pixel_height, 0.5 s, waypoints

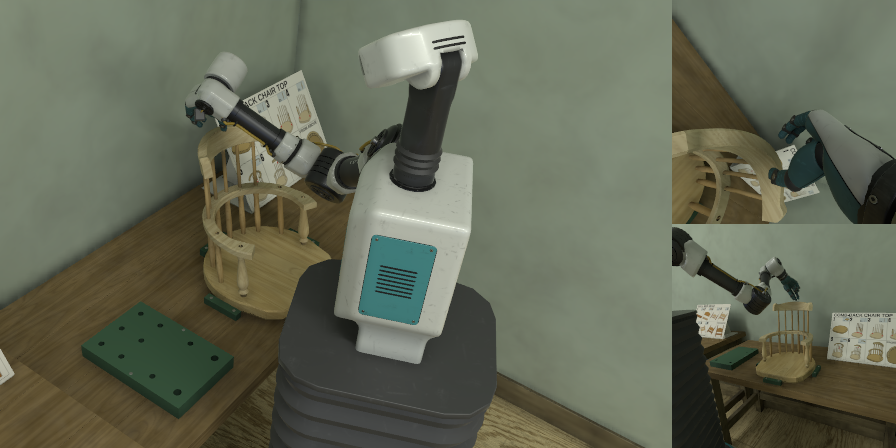R -195 864 1508, 28 88 38, -88 8 46, 49, tips 15 15 124, 24 79 125, 6 79 126, -10 40 66, -21 39 60. Base. Camera 1244, 7 60 80, 99 -12 0

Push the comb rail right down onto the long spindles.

R206117388498462503547t500472499i500527498m500527500r500500499l501500500 B500500500
